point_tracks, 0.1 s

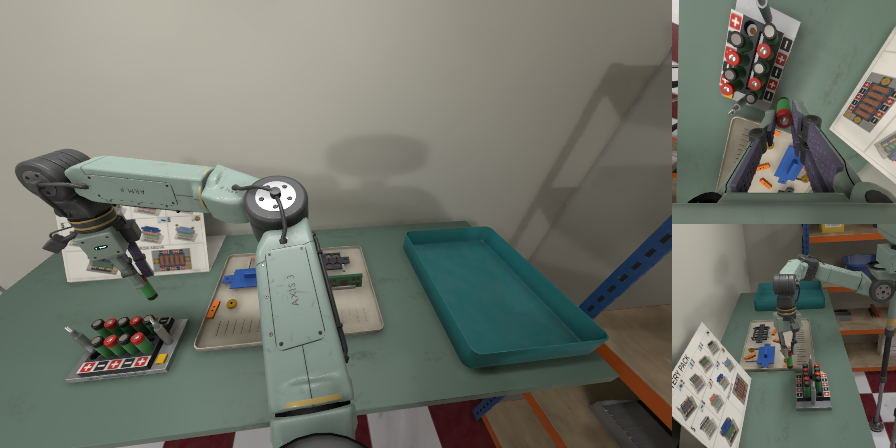R -446 119 518, 0 81 58, -46 -52 73, 19. Base. Camera 562, 0 -81 -58
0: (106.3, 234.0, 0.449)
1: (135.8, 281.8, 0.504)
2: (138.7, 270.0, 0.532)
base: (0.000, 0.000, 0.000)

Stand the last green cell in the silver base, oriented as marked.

0: (92.0, 238.8, 0.433)
1: (127.1, 283.5, 0.498)
2: (124.8, 278.7, 0.509)
